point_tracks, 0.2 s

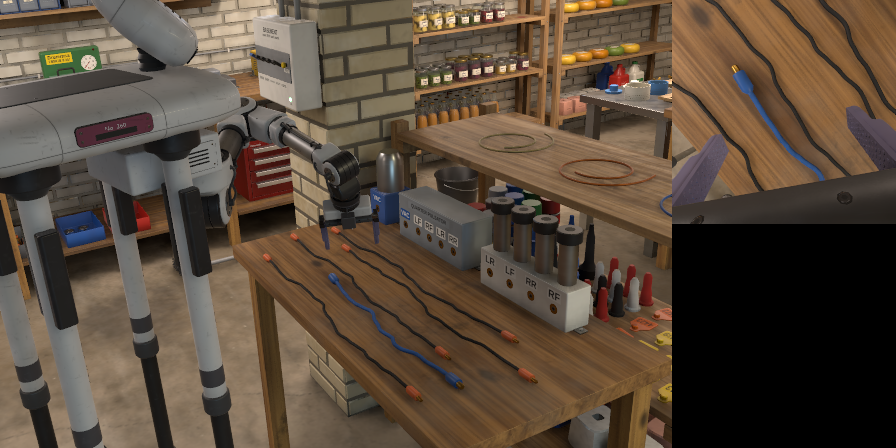R 39 41 1776, 12 74 66, 99 -12 -4, 110. Base. Camera 858, -6 -92 -38
0: (345.4, 202.2, 1.697)
1: (324.5, 242.8, 1.779)
2: (377.2, 236.4, 1.774)
base: (0.000, 0.000, 0.000)

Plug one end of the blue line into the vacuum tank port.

0: (342.7, 205.9, 1.715)
1: (317.0, 245.3, 1.790)
2: (368.4, 238.0, 1.807)
